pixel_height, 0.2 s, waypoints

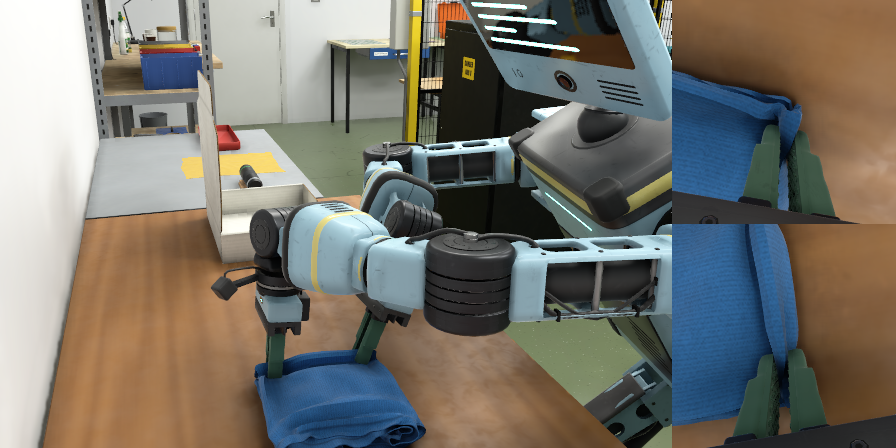R 39 539 870, -36 91 -21, -31 9 95, 9. L -92 540 833, -7 99 -13, -28 10 96, 8. Base. Camera 561, 0 35 94, 100 0 0

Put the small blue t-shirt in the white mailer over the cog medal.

R360351026501501500499 L273366023500501499497 B500500500
